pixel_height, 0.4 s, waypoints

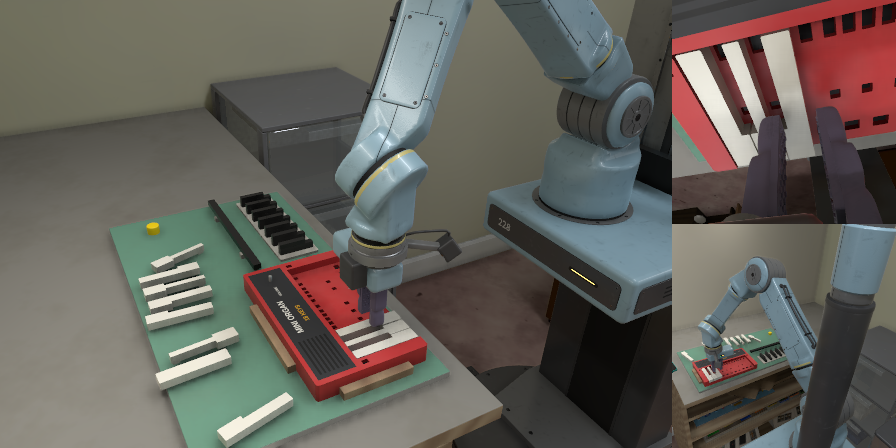R 50 460 583, 0 100 1, -46 -1 89, 18. Base. Camera 514, 0 49 87, 100 0 0

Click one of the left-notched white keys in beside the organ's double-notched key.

R365309053502500501500 B500500500
